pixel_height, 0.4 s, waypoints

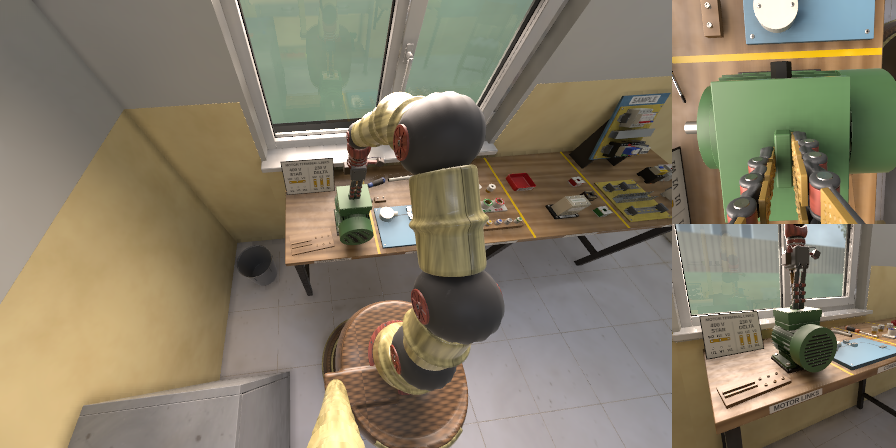R 76 723 583, 0 100 0, 11 0 -99, 13. Camera 950, 0 86 52, 100 0 0

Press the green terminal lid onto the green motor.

R353193220499500501487
